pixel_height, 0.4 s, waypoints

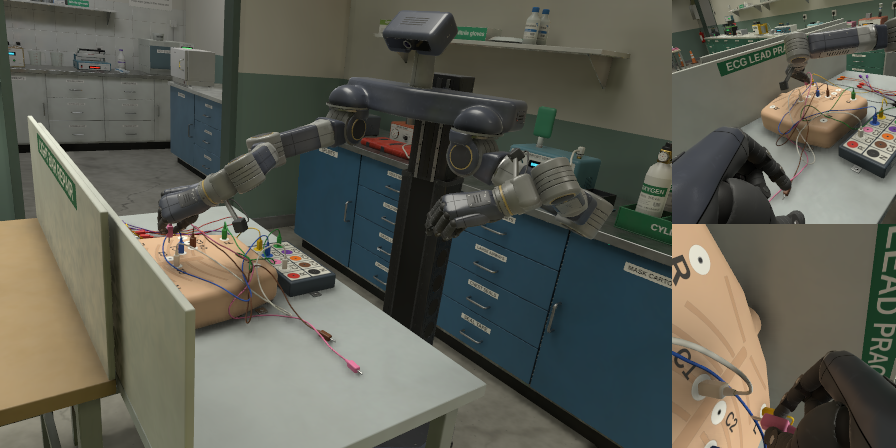R -333 430 1104, -40 71 58, -82 0 -57, 2, tips 17 35 124, 16 58 125, 6 45 62, -10 43 56, -22 42 51. L 240 331 970, -26 85 46, 97 21 16, 11, tips 15 -28 125, 15 -65 126, 7 -43 74, -10 -41 66, -21 -39 60. Base. Camera 590, 3 33 94, 100 -10 0

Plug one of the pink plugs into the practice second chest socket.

R169240131500500501499t500509497i501489496m500500500r500500500l500500500 L438231259500500500501t500499500i500500500m500500500r500500500l499500500 B500500500
